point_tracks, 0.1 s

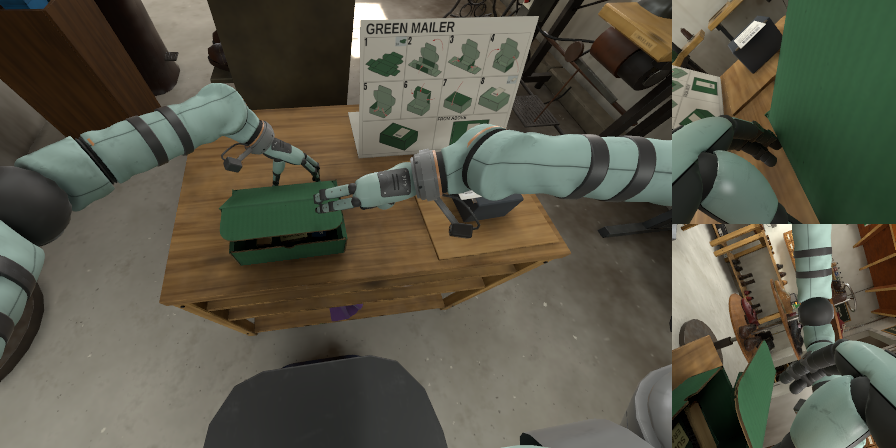R 13 -28 401, -51 16 84, -85 5 -53, 70, tips 13 -2 105, 17 80 106, 4 80 105. L -93 -95 586, 0 57 82, -98 14 -10, 81, tips 12 6 105, 18 -91 102, 3 -85 105. Base. Head -8 46. Camera 535, 4 -48 -87
0: (398.7, 182.3, 0.300)
1: (365.9, 204.5, 0.425)
2: (317.8, 205.2, 0.378)
3: (0.013, -0.002, 0.105)
4: (0.017, 0.080, 0.106)
5: (0.004, 0.080, 0.105)
10: (285.9, 136.8, 0.488)
11: (272.0, 184.3, 0.581)
12: (316.1, 178.6, 0.591)
13: (0.012, 0.006, 0.105)
14: (0.018, -0.091, 0.102)
15: (0.003, -0.085, 0.105)
base: (0.000, 0.000, 0.000)
head: (-0.139, 0.802)

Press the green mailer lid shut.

0: (398.4, 205.6, 0.309)
1: (366.1, 216.5, 0.435)
2: (319.1, 220.2, 0.387)
4: (0.017, 0.081, 0.106)
10: (285.9, 136.9, 0.488)
11: (272.5, 184.3, 0.581)
12: (315.5, 178.7, 0.591)
14: (0.018, -0.085, 0.105)
head: (-0.136, 0.801)
